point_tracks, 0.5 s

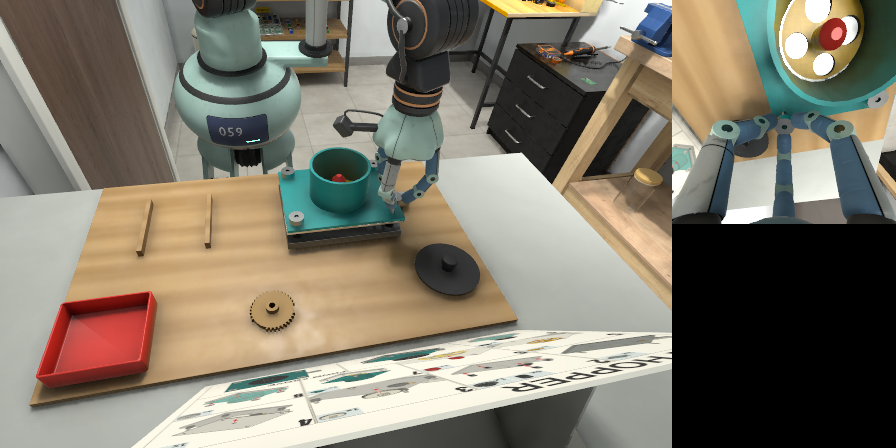R 94 -46 587, -4 71 70, 52 -59 62, 18, tips 0 -17 146, 16 9 146, -14 8 147. Base. Camera 470, 5 -70 -71
0: (409.4, 124.9, 0.502)
1: (390.2, 200.2, 0.575)
2: (400.5, 187.0, 0.599)
3: (0.000, -0.017, 0.146)
4: (0.016, 0.009, 0.146)
5: (-0.014, 0.008, 0.147)
base: (0.000, 0.000, 0.000)

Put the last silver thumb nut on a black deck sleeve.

0: (408.0, 131.6, 0.509)
1: (391.4, 202.4, 0.587)
2: (397.5, 194.5, 0.601)
3: (0.000, -0.011, 0.143)
4: (0.007, 0.004, 0.142)
5: (-0.005, 0.003, 0.142)
